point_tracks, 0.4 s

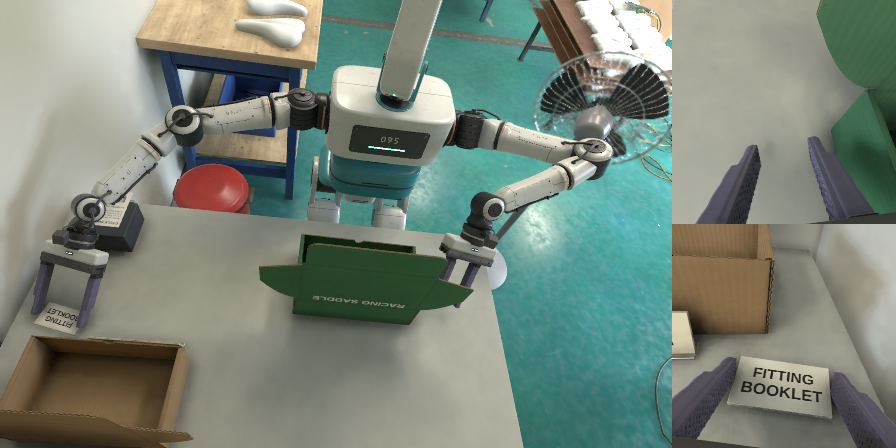R -642 212 940, -26 96 1, -96 -26 4, 100. L 284 195 1037, -31 92 24, -93 -24 -28, 51. Base. Camera 1781, 12 -57 -81
0: (72.1, 264.4, 0.939)
1: (83.1, 321.1, 0.938)
2: (34.8, 307.1, 0.943)
10: (463.9, 256.8, 1.009)
11: (433.9, 296.2, 1.027)
12: (457.3, 301.5, 1.047)
base: (0.000, 0.000, 0.000)

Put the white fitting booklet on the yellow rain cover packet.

0: (68.9, 255.5, 0.918)
1: (79.9, 313.2, 0.917)
2: (31.7, 299.8, 0.921)
10: (463.9, 256.8, 1.009)
11: (433.9, 296.2, 1.028)
12: (457.3, 301.5, 1.047)
